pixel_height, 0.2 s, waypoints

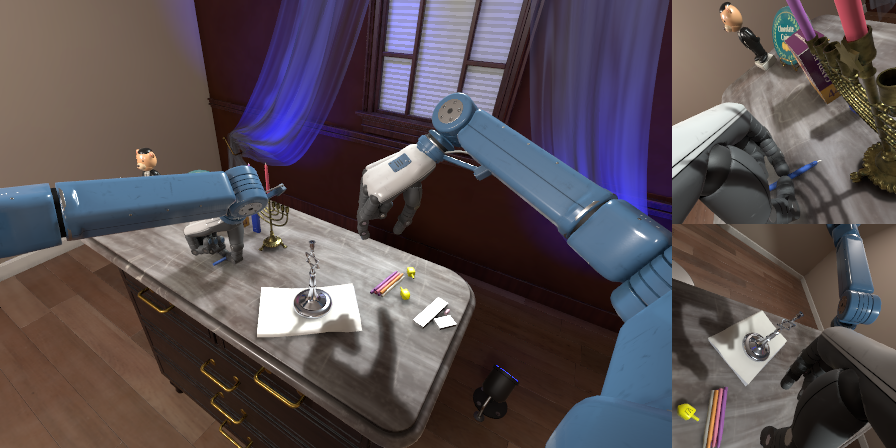R 118 424 639, -6 98 17, -95 0 -31, 37, tips 21 26 177, 22 107 178, 9 62 106, -14 57 94, -30 55 85. L -270 565 695, -1 100 0, 83 0 -55, 0, tips 25 -53 154, 27 -75 156, 9 -61 96, -14 -57 87, -30 -57 78. Camera 567, 2 54 84, 100 -3 0

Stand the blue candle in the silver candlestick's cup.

R381229143500500500501t500500500i500499500m500500500r499500500l500500500 L225255011t501497499i501504498m500500497r500499497l500499498
